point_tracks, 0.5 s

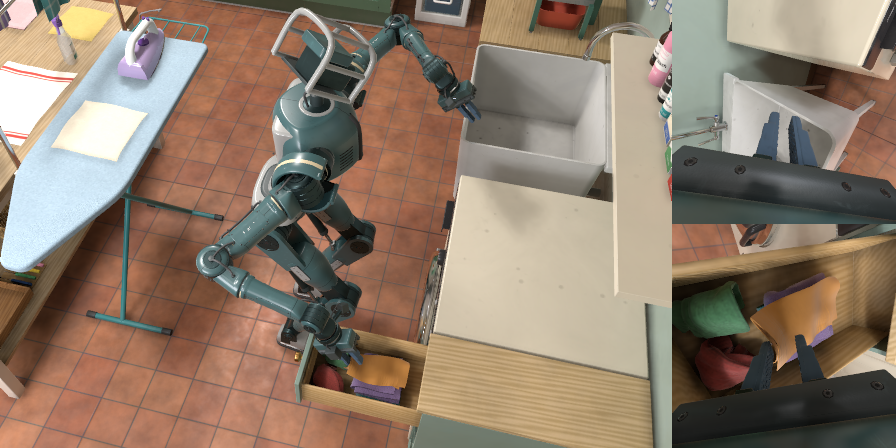R 47 371 1798, 48 63 61, 85 -15 -51, 29. L 437 -338 2076, 67 59 45, -70 28 66, 14. Base. Camera 2458, 0 -61 -79
0: (331.0, 335.6, 1.725)
1: (344.6, 359.2, 1.810)
2: (360.0, 358.4, 1.785)
10: (451.2, 89.8, 2.022)
11: (469.1, 118.0, 2.087)
12: (478.0, 113.8, 2.064)
base: (0.000, 0.000, 0.000)

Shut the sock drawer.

0: (328.7, 328.1, 1.695)
1: (339.2, 352.1, 1.784)
2: (355.3, 352.0, 1.762)
10: (451.2, 89.8, 2.022)
11: (469.1, 118.0, 2.087)
12: (478.0, 113.8, 2.065)
